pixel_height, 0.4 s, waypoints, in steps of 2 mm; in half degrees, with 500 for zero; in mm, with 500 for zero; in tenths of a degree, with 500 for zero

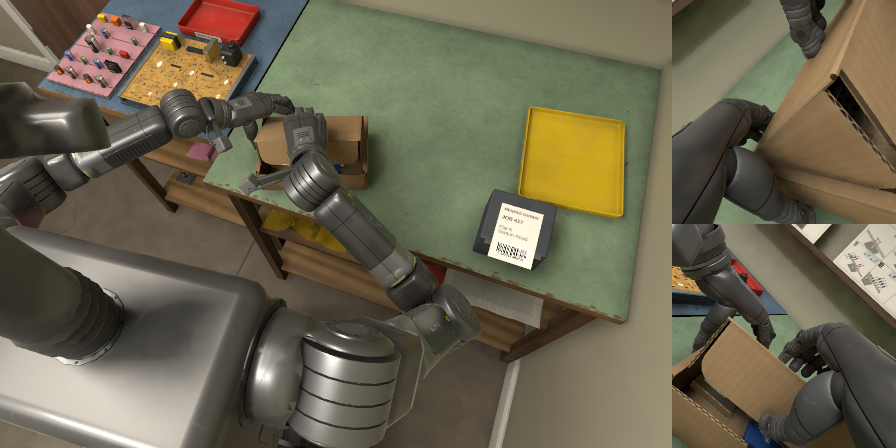R -125 724 522, -7 91 40, -15 -41 90, 57, tips 15 11 124, 22 83 125, 4 82 125, -13 83 121, -27 85 109. L -193 801 613, 29 95 9, -76 28 -59, 91, tips 15 6 124, 20 -101 125, 3 -99 125, -12 -99 122, -28 -99 105. Base. Camera 1621, -7 90 43, 100 7 0

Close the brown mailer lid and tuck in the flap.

R300152438478500496485t501502500i500497500m500500500r500500500 L276132409500500500499t500500500i501503501m500500500r500500500l500500500 B500500500
